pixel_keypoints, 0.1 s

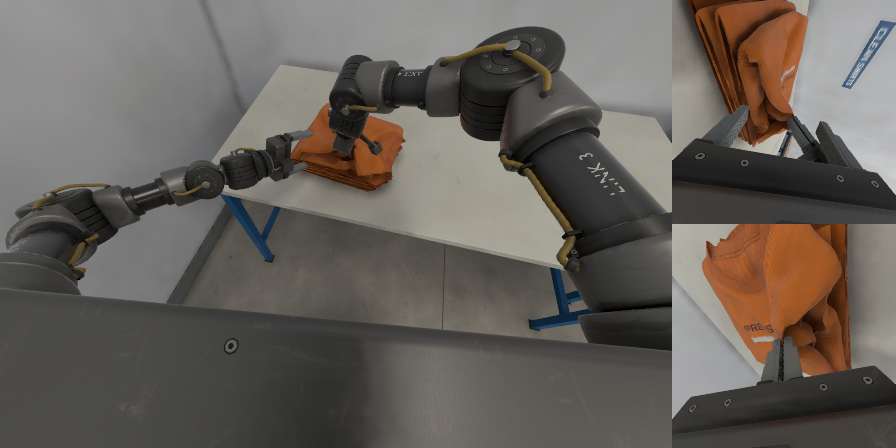R 40 -254 716, 5 -11 99, -41 90 13, 3. L -91 -215 694, 68 -42 60, 22 -66 -71, 95. Base. Head 5 60. Camera 643, 0 -50 -87

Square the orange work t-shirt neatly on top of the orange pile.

R511361507513374507510380505 E500500
